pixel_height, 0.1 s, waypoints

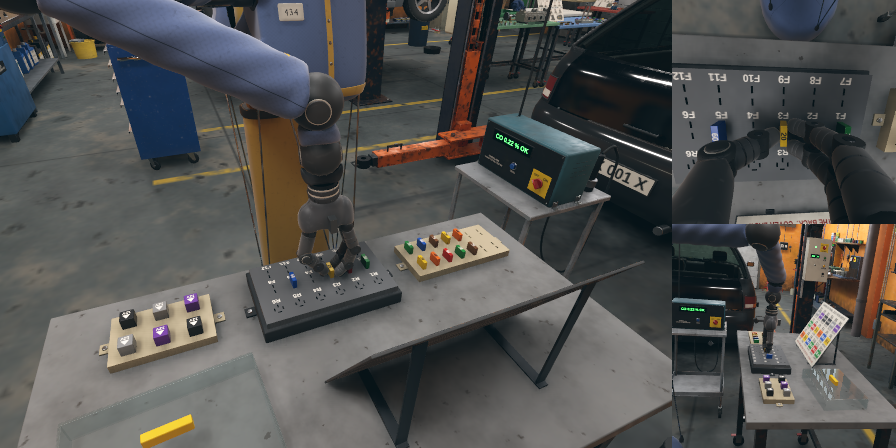R -10 549 635, 6 100 2, 94 -7 34, 7, tips 0 -16 176, 15 13 178, -15 14 178. Base. Camera 620, 0 57 82, 100 0 0

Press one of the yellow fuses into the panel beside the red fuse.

R329260083500499500506t500498500i500503500m500503500 B500500500
